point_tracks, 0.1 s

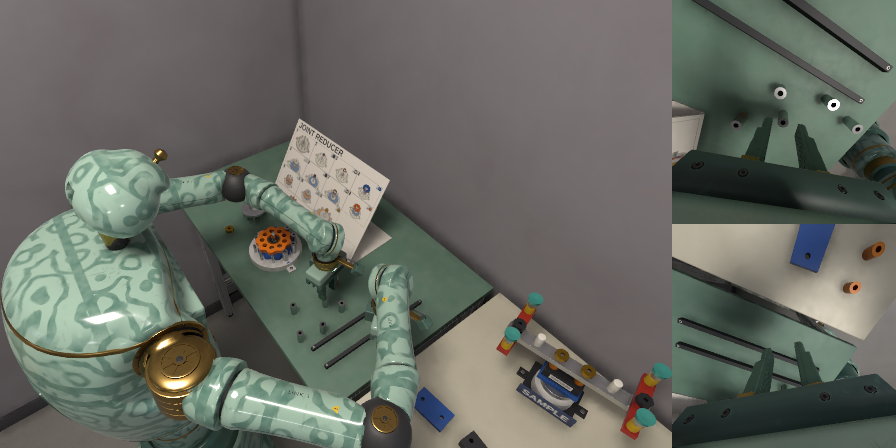R 110 267 985, 0 71 71, -30 67 -67, 30. L -23 178 1126, 0 70 71, -61 56 -56, 33. Base. Camera 1002, 0 -71 -71
0: (386.4, 307.8, 0.901)
1: (384.5, 327.8, 1.002)
2: (379.7, 346.1, 0.969)
10: (325.6, 260.9, 1.041)
11: (320.2, 296.1, 1.112)
12: (332.5, 283.3, 1.141)
base: (0.000, 0.000, 0.000)

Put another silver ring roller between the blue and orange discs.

0: (386.3, 307.8, 0.901)
1: (384.4, 327.8, 1.002)
2: (379.7, 346.1, 0.969)
10: (325.6, 264.9, 1.053)
11: (320.3, 299.4, 1.124)
12: (332.4, 286.7, 1.153)
